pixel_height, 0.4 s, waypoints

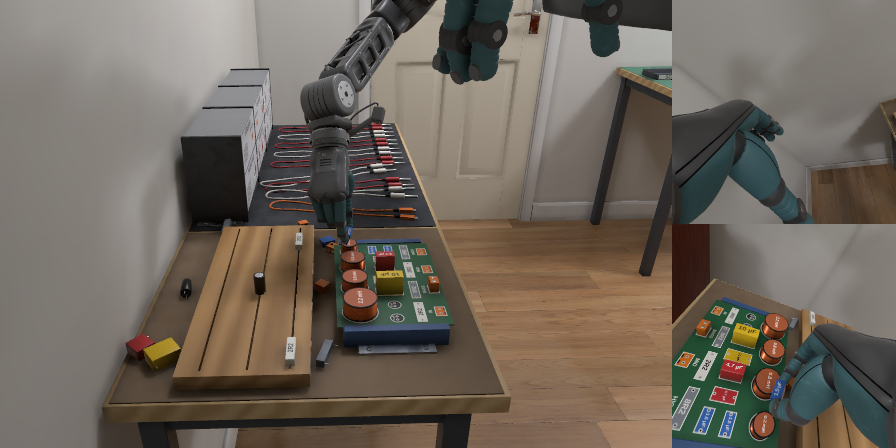R 12 428 817, 18 98 3, -21 7 -98, 11, tips 15 28 124, 15 64 125, 7 45 63, -10 43 56. L 118 55 339, 0 100 0, 90 0 43, 96, tips 15 12 123, 21 -106 124, 4 -106 125, -13 -107 122. Base. Camera 514, 0 45 89, 100 1 0

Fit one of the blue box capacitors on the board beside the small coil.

R365222083493481469489t501512497i502486496m500500500r500500500 L534044459 B500500500
